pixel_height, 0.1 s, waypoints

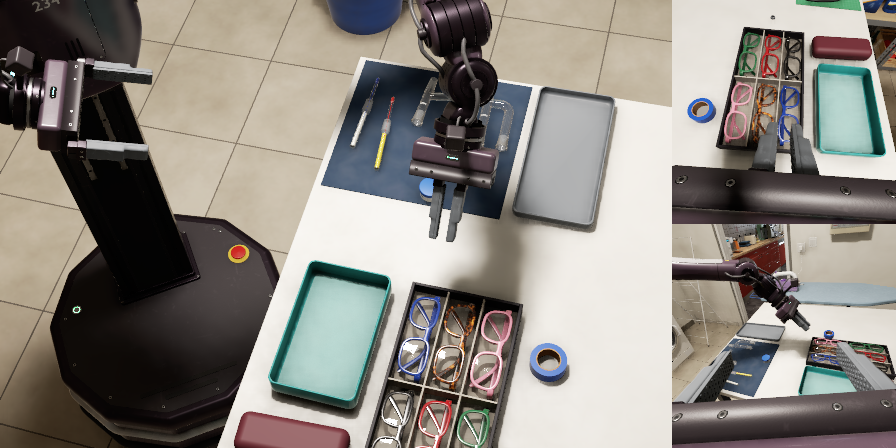R -336 1032 859, 95 29 5, 5 1 -100, 110. L 39 1252 804, -20 72 -66, -96 0 28, 13. Camera 1422, -7 83 55, 100 9 0

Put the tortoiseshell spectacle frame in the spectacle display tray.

done
